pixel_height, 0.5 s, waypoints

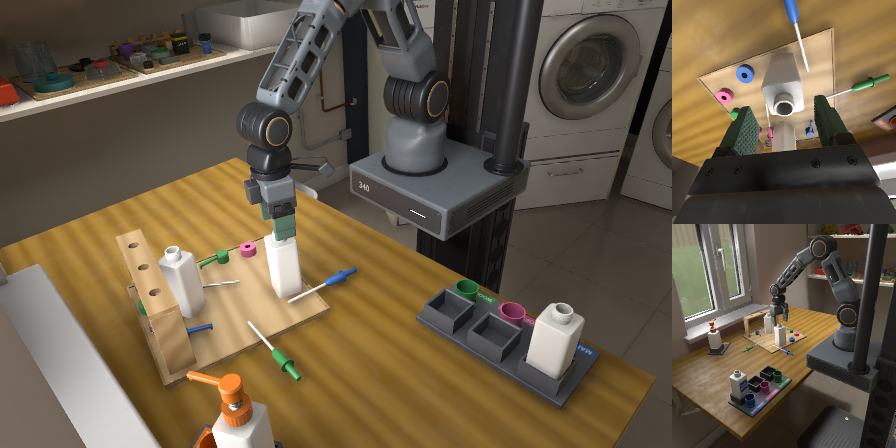R -134 477 742, 0 100 0, 42 0 -91, 69. Base. Camera 647, -3 55 84, 100 5 0

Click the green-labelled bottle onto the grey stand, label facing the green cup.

R279234140500499500500 B500500500
